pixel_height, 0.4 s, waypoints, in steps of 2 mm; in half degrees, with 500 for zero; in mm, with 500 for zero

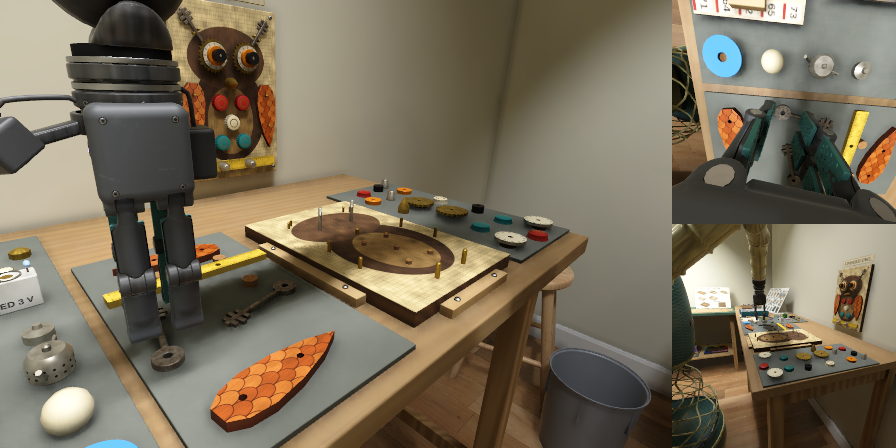R -133 161 266, 0 100 1, -53 0 85, 34. Camera 1008, 1 34 94, 100 -3 0

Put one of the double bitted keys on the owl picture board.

R166340403500499501499
